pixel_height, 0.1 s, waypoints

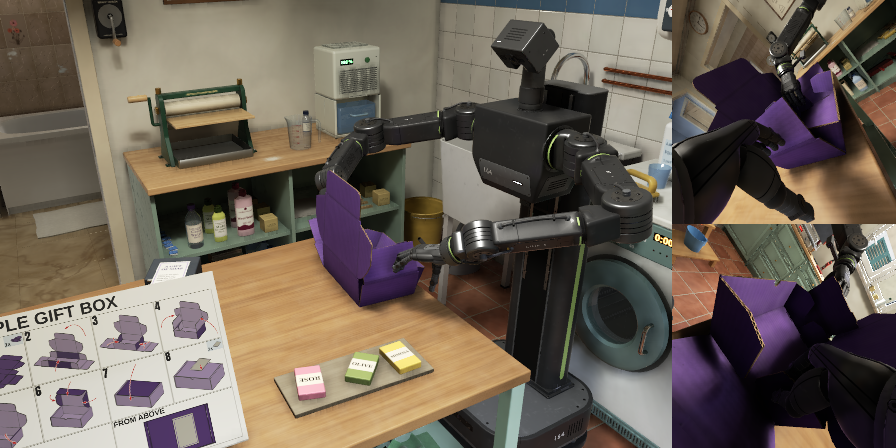R -7 726 1435, -22 97 -13, 50 0 -87, 0, tips 14 35 103, 17 45 105, 3 41 105, -10 39 101, -24 40 91. L 169 677 1202, -30 94 14, 76 33 -57, 77, tips 13 5 105, 17 -84 105, 3 -86 105, -10 -84 102, -24 -85 88. Base. Camera 765, -1 41 91, 100 3 0

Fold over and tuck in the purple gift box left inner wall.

R338254032501500499501t497531481i498473483m502489494r501499500l500501500 L403276086510524504494t500495501i500502500m500502500r500500500l500500501 B500500500
